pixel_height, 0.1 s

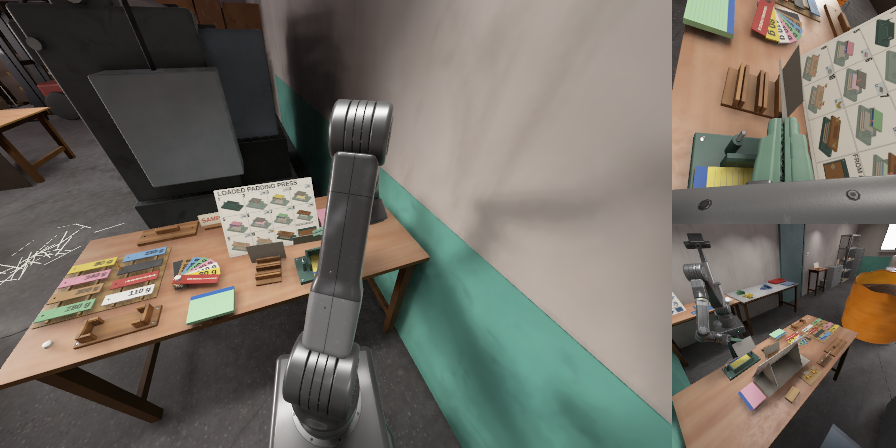R -70 548 605, -88 47 7, -21 -53 82, 1. Base. Camera 763, 0 64 77, 100 0 0

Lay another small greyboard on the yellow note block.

R329238198528497508499 B500500500
